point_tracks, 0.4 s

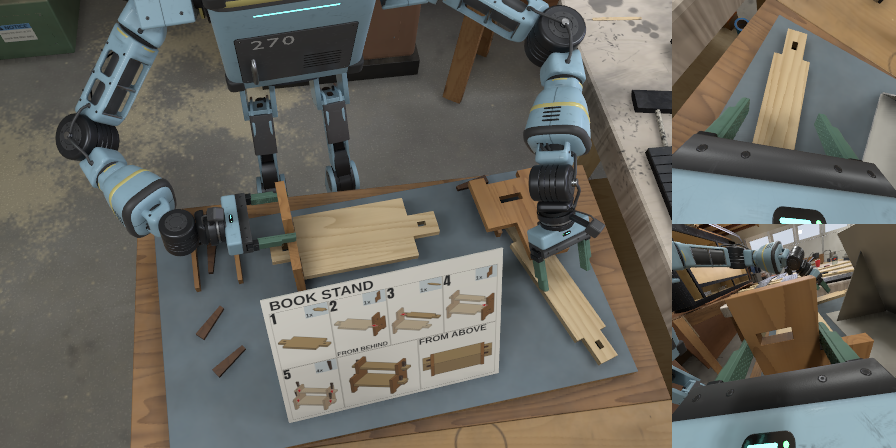R -99 -14 1207, 98 -15 15, 21 86 -47, 85. L 462 101 1232, 28 86 44, -90 39 -21, 92. Base. Camera 1227, 0 -47 -88
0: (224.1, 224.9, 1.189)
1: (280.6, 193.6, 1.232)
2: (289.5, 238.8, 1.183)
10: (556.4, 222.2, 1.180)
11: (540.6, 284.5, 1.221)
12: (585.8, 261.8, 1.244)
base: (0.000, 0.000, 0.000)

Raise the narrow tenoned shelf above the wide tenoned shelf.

0: (223.2, 226.9, 1.195)
1: (279.8, 198.5, 1.238)
2: (287.8, 239.1, 1.193)
10: (554.3, 226.1, 1.193)
11: (538.3, 287.6, 1.234)
12: (583.3, 265.5, 1.257)
